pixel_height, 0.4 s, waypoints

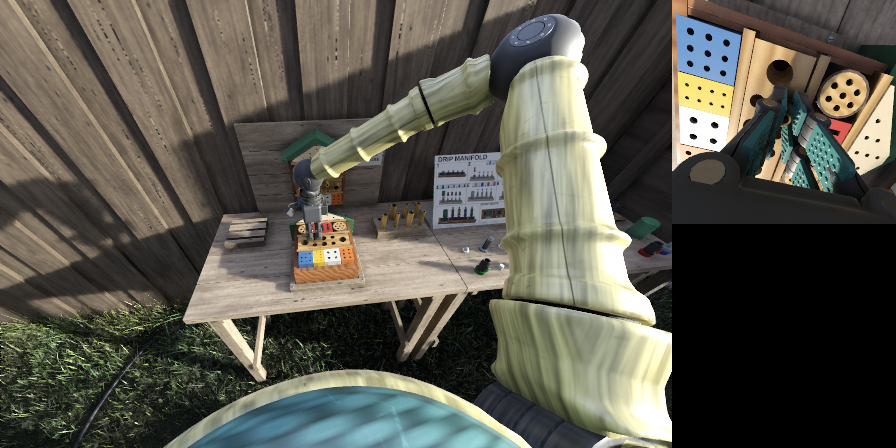R -76 548 555, 0 100 1, -12 -1 99, 7. Base. Camera 668, 0 67 74, 100 0 0

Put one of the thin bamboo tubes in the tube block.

R313234117500499499493 B500500500
